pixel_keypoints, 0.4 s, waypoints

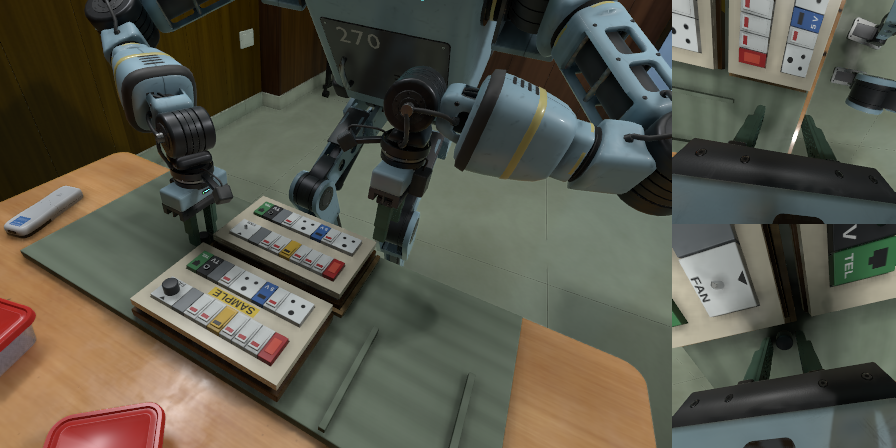R -254 18 715, -9 78 62, -47 52 -72, 33. L 85 -1 615, -9 77 63, 47 -52 71, 52. Base. Camera 519, 9 -78 -62

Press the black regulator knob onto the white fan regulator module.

R358433499373505488361518512 L565402500558483500542515500 B500500500
